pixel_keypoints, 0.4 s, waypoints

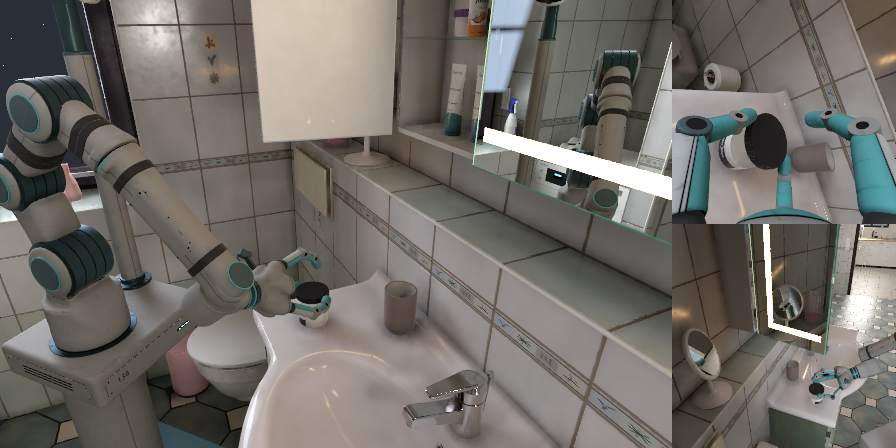R -57 138 999, 62 -1 78, 75 -26 -61, 80, tips 0 -53 179, 38 22 177, -46 27 179. Camera 1500, -2 -91 -41

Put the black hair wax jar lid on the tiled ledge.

R442574464466572464494561472t500507499i499500500m506491498
